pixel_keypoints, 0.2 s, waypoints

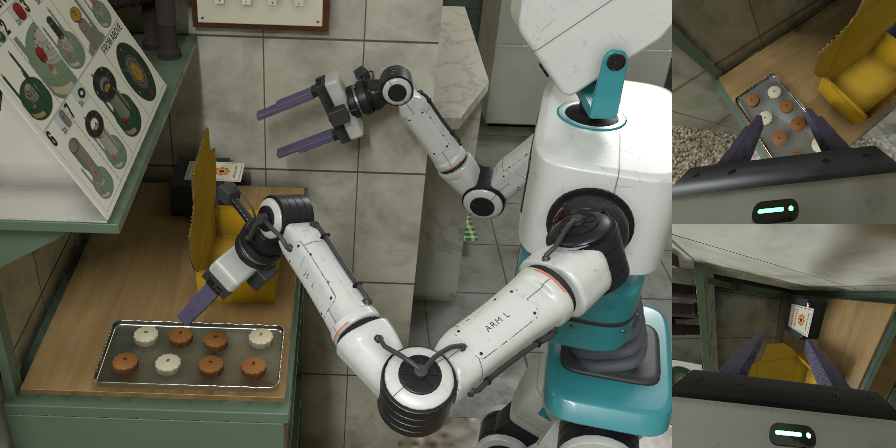R -123 -178 1663, -92 32 23, 40 77 50, 78. L -203 119 1320, -53 50 69, 51 -46 72, 79. Base. Camera 964, 3 -83 -55

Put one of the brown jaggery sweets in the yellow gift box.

R493331499429340504445385495 L374579501360607499321656503 B500500500
